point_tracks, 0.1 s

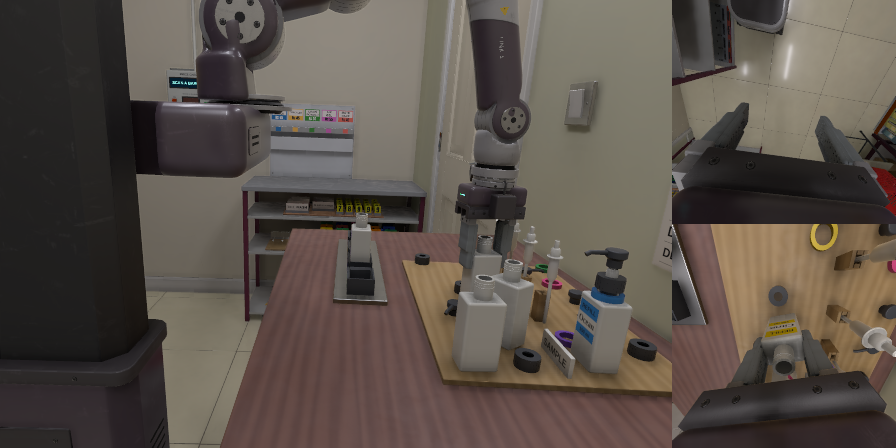R 242 58 685, -4 97 25, 99 0 16, 48. L -568 -234 963, -4 97 25, -100 -3 -2, 94. Base. Camera 310, 4 -97 -25
0: (491.5, 186.1, 0.655)
1: (462.3, 258.3, 0.680)
2: (500.7, 257.8, 0.691)
10: (84.3, 67.3, 0.933)
11: (65.2, 121.2, 0.962)
12: (114.9, 123.2, 0.964)
base: (0.000, 0.000, 0.000)

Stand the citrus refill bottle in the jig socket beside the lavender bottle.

0: (490.4, 167.3, 0.659)
1: (464.0, 240.4, 0.681)
2: (497.1, 239.2, 0.696)
10: (84.1, 67.3, 0.933)
11: (65.1, 121.3, 0.962)
12: (114.8, 123.2, 0.964)
